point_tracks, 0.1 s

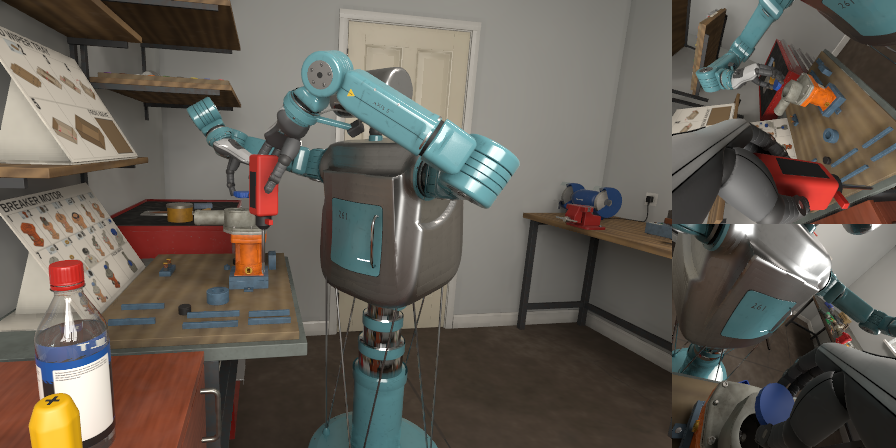R -243 -85 1046, -3 98 18, 94 9 -33, 47, tips 16 15 125, 21 78 126, 4 77 125. L -129 -73 717, -40 91 0, 48 21 -85, 36, tips 16 -20 124, 22 -72 125, 5 -71 126. Base. Camera 392, 3 -98 -19
0: (242.0, 144.0, 1.024)
1: (231.5, 189.7, 1.057)
2: (253.5, 191.5, 1.035)
3: (0.016, 0.015, 0.125)
4: (0.021, 0.078, 0.126)
5: (0.004, 0.077, 0.125)
10: (290.3, 121.4, 0.717)
11: (268.6, 184.6, 0.693)
12: (258.5, 180.6, 0.741)
13: (0.016, -0.020, 0.124)
14: (0.022, -0.072, 0.125)
15: (0.005, -0.071, 0.126)
base: (0.000, 0.000, 0.000)

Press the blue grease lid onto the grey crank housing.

0: (235.9, 150.4, 1.025)
1: (227.6, 196.0, 1.056)
2: (244.7, 197.6, 1.039)
3: (0.015, 0.021, 0.125)
4: (0.021, 0.075, 0.125)
5: (0.004, 0.074, 0.125)
10: (290.5, 120.8, 0.716)
11: (267.4, 183.4, 0.699)
12: (260.0, 180.5, 0.735)
13: (0.019, -0.047, 0.116)
14: (0.021, -0.054, 0.120)
15: (0.004, -0.064, 0.123)
